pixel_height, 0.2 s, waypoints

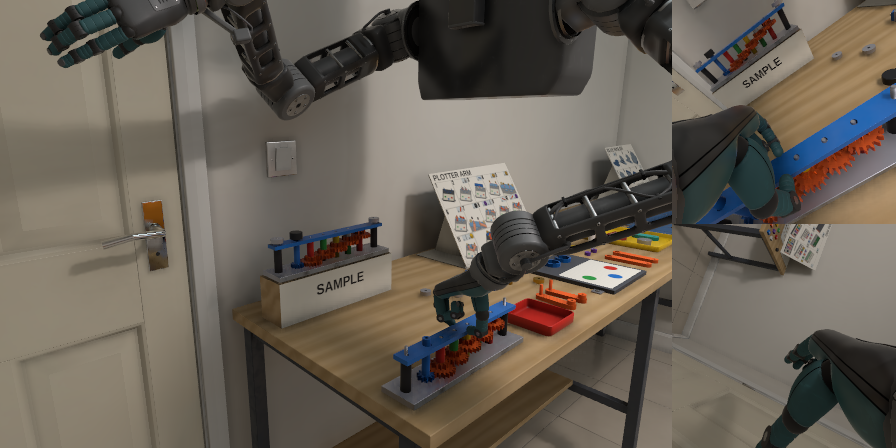R -322 -84 663, -87 44 21, -16 15 -97, 96, tips 15 -12 123, 21 106 124, 4 106 125, -13 107 122. L 212 384 765, 1 100 4, 65 2 -76, 15, tips 17 -26 107, 18 -66 108, 7 -45 62, -10 -43 56. Base. Camera 451, 0 23 97, 100 2 0

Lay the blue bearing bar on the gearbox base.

R094053534 L458332066500500500485t500497499i500505498m500500500r500500500 B500500500
